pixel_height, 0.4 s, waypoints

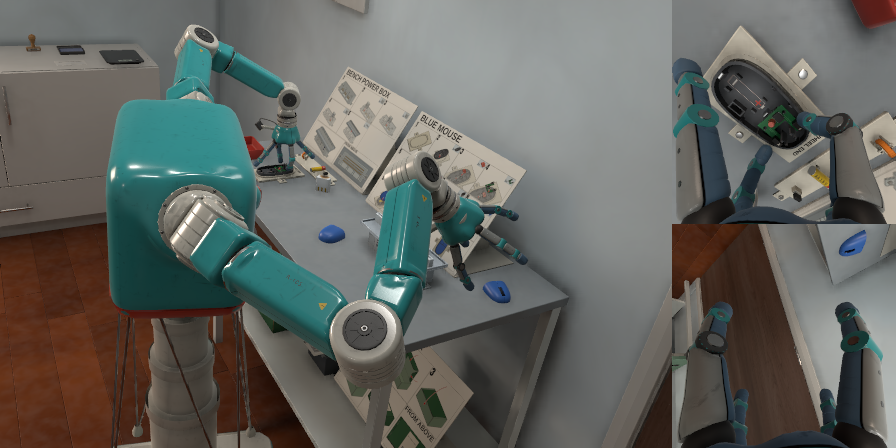R 320 525 914, 76 64 14, 49 -70 52, 126, tips 0 -73 123, 72 0 123, 0 72 123, -72 0 123. L -86 759 1748, 0 100 2, -48 -2 88, 42, tips 0 27 124, 94 0 111, 0 -28 123, -95 0 110. Base. Camera 795, 5 48 88, 100 -10 0

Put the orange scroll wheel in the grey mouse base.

R490249270t500500500i500500500r500500500 L289151065500466500491t500495499i502500498m500504500r499500499 B500500500
